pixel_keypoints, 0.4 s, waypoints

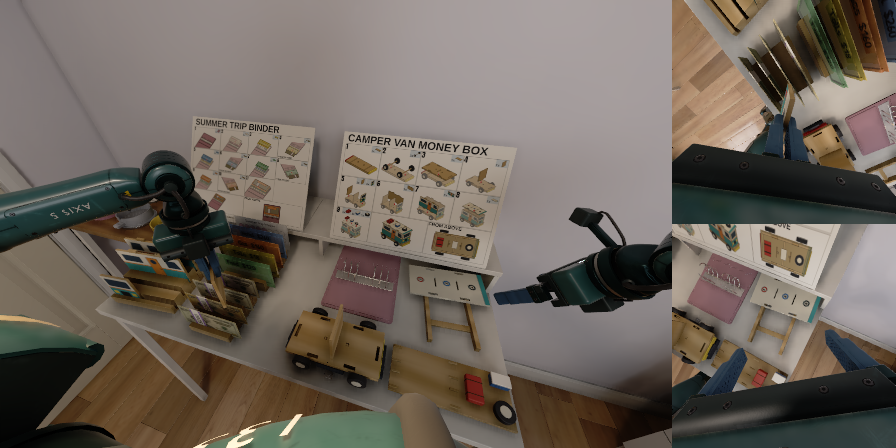R 351 118 446, -19 38 90, 93 -22 29, 110. L -246 94 483, 0 79 61, 89 -27 35, 5. Base. Head 16 39. Camera 571, 0 -78 -62

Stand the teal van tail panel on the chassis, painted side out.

R765575500 L410506446428580445419579462 B500500500 E500500
